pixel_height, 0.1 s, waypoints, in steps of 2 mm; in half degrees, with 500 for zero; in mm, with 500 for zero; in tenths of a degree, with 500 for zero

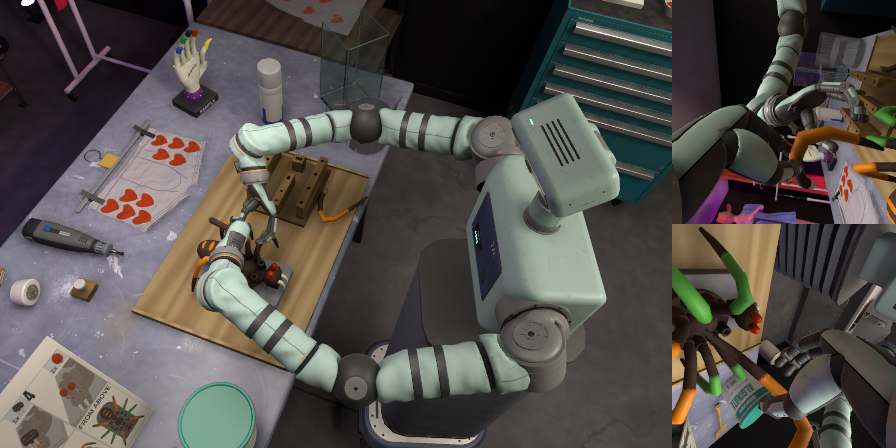R -147 994 619, -47 47 -75, 87 39 -30, 35, tips 12 15 105, 20 64 105, 5 63 105. L -180 932 593, -40 68 62, -44 45 -78, 2, tips 13 -28 105, 13 -48 106, 6 -37 55. Base. Camera 2173, 4 83 55, 100 -5 0

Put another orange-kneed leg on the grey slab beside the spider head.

R255221596501500500501t500500500i500500500m500500500 L229228621500500500498t501493498i501507498m500500500 B500500500
